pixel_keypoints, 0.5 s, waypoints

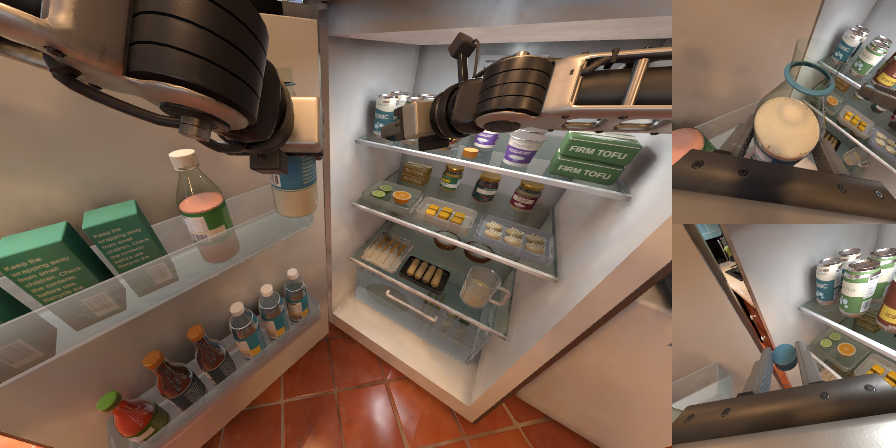R 116 -182 441, -37 -20 91, 92 -24 32, 31. L -67 -107 335, 3 -7 100, 100 2 -3, 69. Camera 203, 0 -81 -59

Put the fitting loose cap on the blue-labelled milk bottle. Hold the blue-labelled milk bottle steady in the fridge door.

R647230147546298196563296219 L422357382506411368457399439
